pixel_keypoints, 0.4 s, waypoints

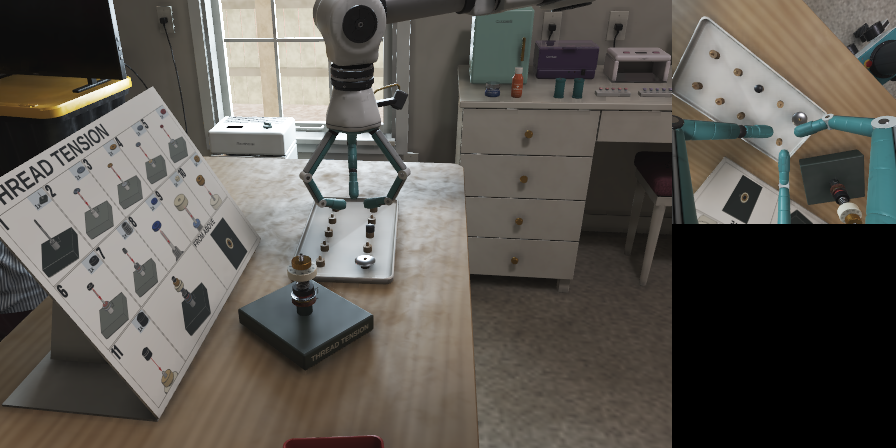R 29 -11 951, 3 89 45, 1 45 -89, 31, tips 0 -22 168, 19 11 167, -19 11 167. Base. Camera 494, -3 -89 -45

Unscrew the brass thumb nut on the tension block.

R474389336489504348468531343t500499500i500500500m500499500 B500500500
